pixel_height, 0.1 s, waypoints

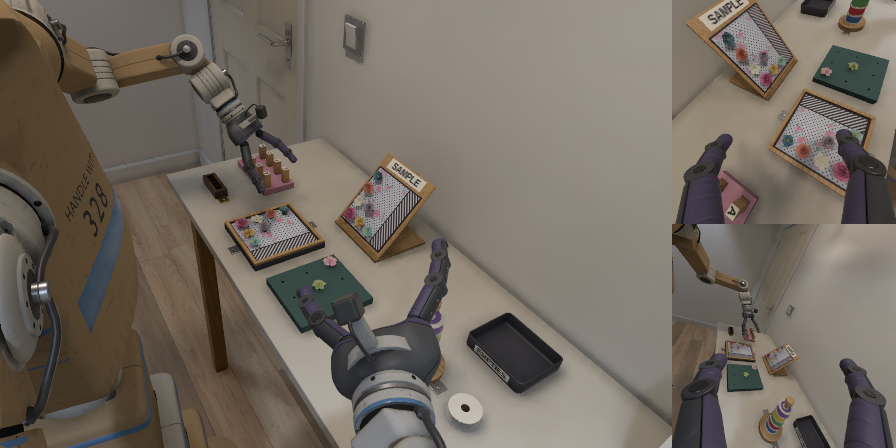R 53 345 378, -3 7 100, 90 -43 6, 126, tips 0 -74 146, 0 74 147. L -107 591 980, 61 74 -26, -44 5 -90, 122, tips 0 70 148, 0 -69 148. Base. Camera 718, 3 60 80, 100 -5 0

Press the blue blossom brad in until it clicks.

R371273372500500500500 L255142187499501500504t500506498i500496498 B501500500
